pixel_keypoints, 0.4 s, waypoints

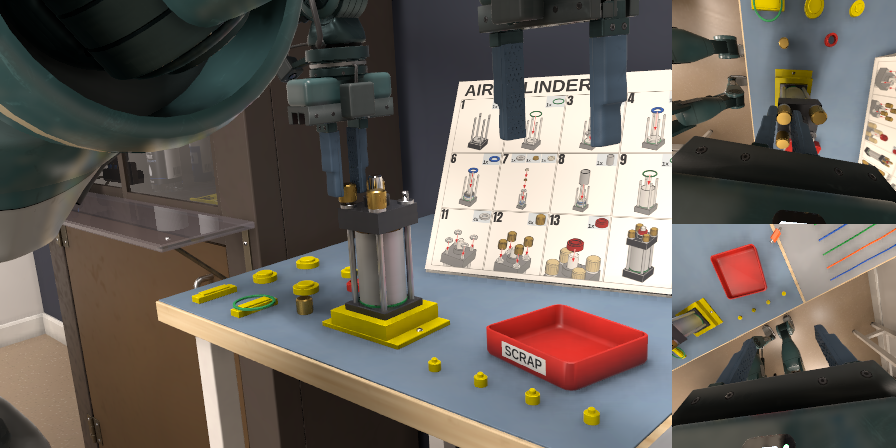R 164 -73 527, 9 97 22, 48 15 -86, 82. L 12 -46 804, 8 97 23, 84 -18 50, 20. Base. Camera 310, -8 -97 -22

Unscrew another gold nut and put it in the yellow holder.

R713120501 L502280500514435507506443493
